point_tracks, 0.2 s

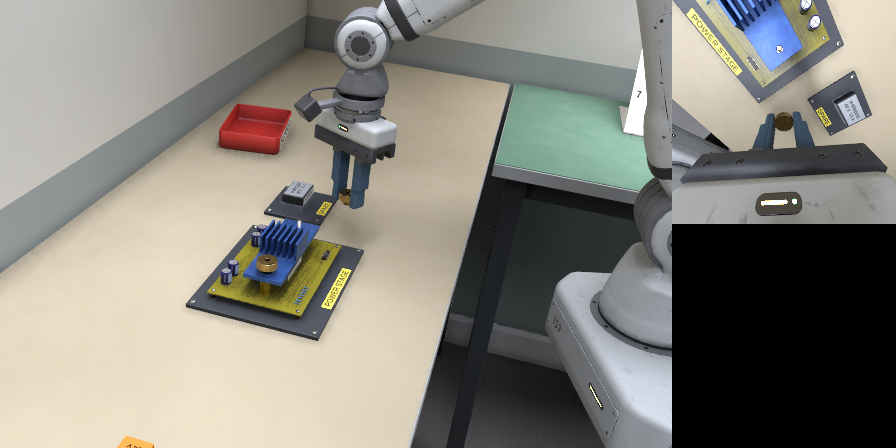R 18 -42 1060, -9 88 47, -70 -39 60, 25. Base. Camera 540, 9 -87 -48
0: (355.9, 114.1, 1.003)
1: (358.5, 199.7, 1.046)
2: (336.3, 188.1, 1.073)
base: (0.000, 0.000, 0.000)

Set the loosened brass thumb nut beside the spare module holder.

0: (364.2, 120.1, 1.019)
1: (358.1, 201.3, 1.068)
2: (353.1, 195.1, 1.084)
